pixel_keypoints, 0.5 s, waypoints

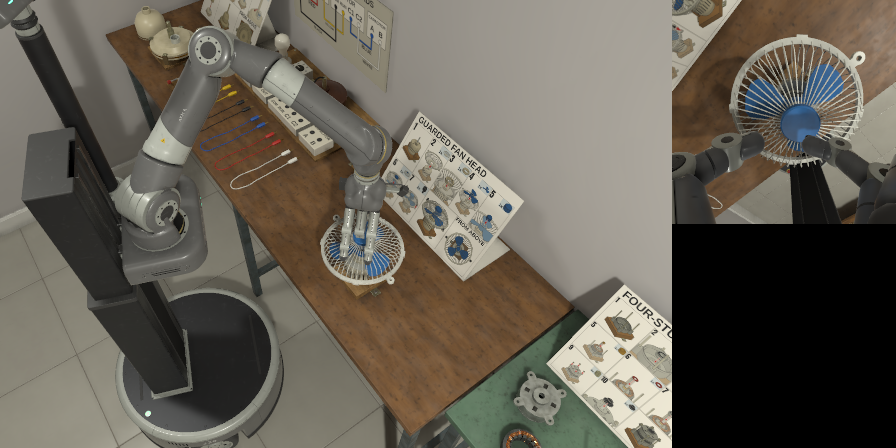R 73 -7 1445, 0 60 80, -19 79 -59, 39, tips 0 -33 159, 30 125 157, 0 29 160, -30 124 157. Base. Camera 1388, 0 -60 -80

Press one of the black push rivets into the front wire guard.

R527400555528436548523455555t500505499i500500500m500492500r500500500 B500500500
